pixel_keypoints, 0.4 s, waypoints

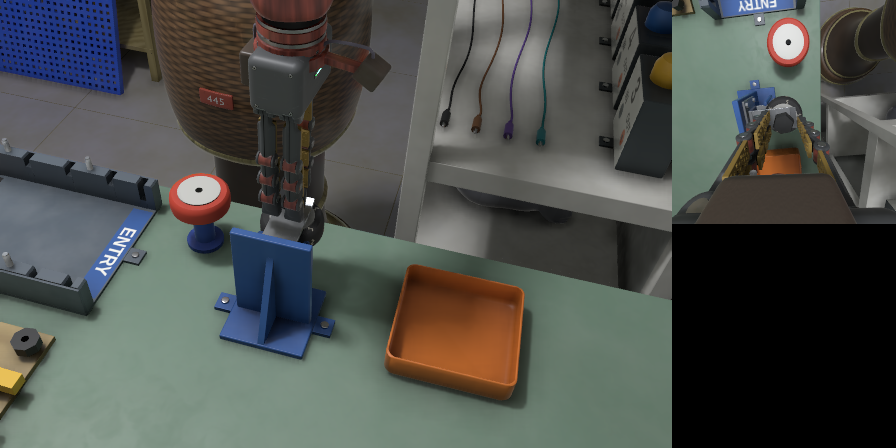R -48 -42 744, -4 71 70, 32 -66 68, 44. Camera 646, 4 -71 -71

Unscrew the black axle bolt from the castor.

R455304500445456514466428487
